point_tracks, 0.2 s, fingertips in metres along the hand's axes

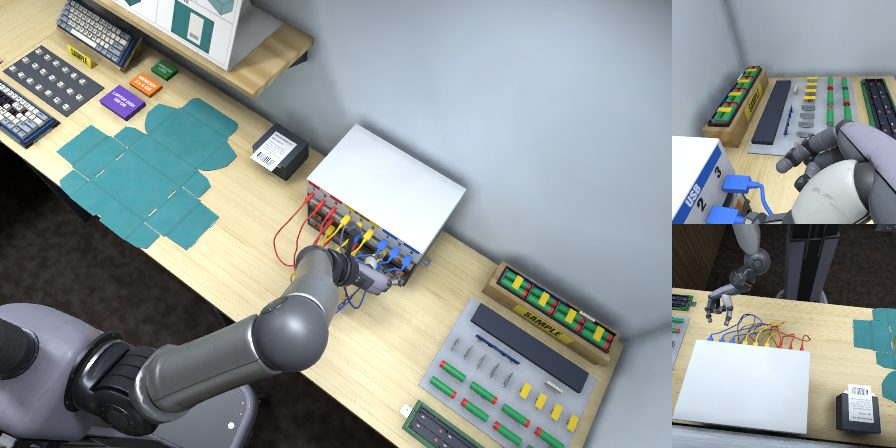R 113 89 975, 46 -27 85, 68 72 -14, 26, tips 12 13 104, 12 66 105, 5 37 63, -8 34 56. Base. Camera 1130, 5 -45 -89
0: (365.2, 286.1, 0.873)
1: (380.3, 256.6, 0.978)
2: (395.1, 272.2, 0.972)
3 thumb: (0.012, 0.013, 0.104)
4 index: (0.012, 0.066, 0.105)
5 middle: (0.005, 0.037, 0.063)
6 ring: (-0.008, 0.034, 0.056)
base: (0.000, 0.000, 0.000)

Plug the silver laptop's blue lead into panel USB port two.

0: (367.3, 296.6, 0.847)
1: (376.8, 270.1, 0.959)
2: (394.1, 283.9, 0.951)
3 thumb: (0.013, 0.013, 0.104)
